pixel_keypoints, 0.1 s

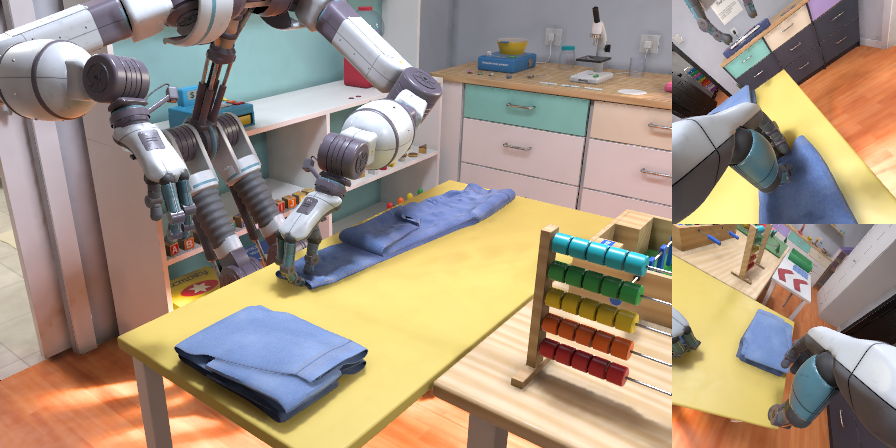R -291 -6 1139, -5 89 45, 62 38 -69, 69, tips 21 14 153, 30 102 154, 6 103 155. L -69 98 1358, 4 91 40, 65 -33 68, 20, tips 22 -40 152, 29 -80 154, 6 -81 154. Base. Camera 635, -2 -92 -39

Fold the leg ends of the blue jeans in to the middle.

R327396500320480501344509498t500500500i500500500m500499500 L463492503472567500462575506t501493498i500507498m500504499 B500500500
